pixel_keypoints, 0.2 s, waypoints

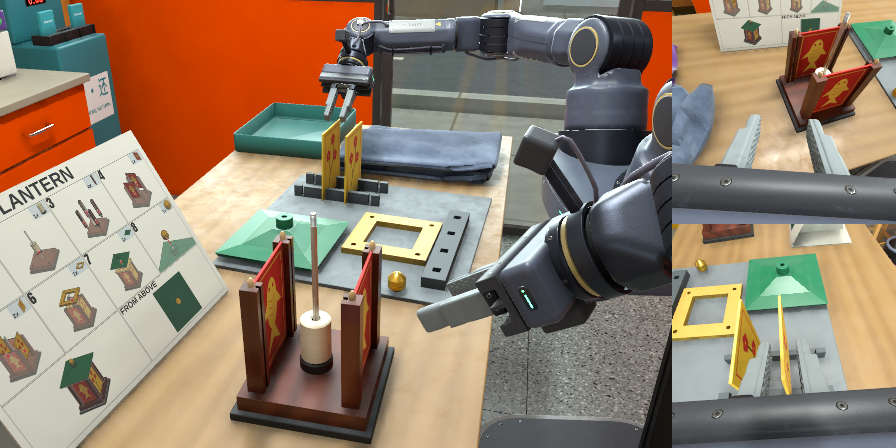R 0 -233 1376, -26 86 -43, -95 -14 29, 24. L 98 68 560, -63 35 69, 59 -37 72, 44. Base. Camera 582, -1 -89 -45

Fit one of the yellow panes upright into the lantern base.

R510284492505350492486347492 L733552500 B500500500
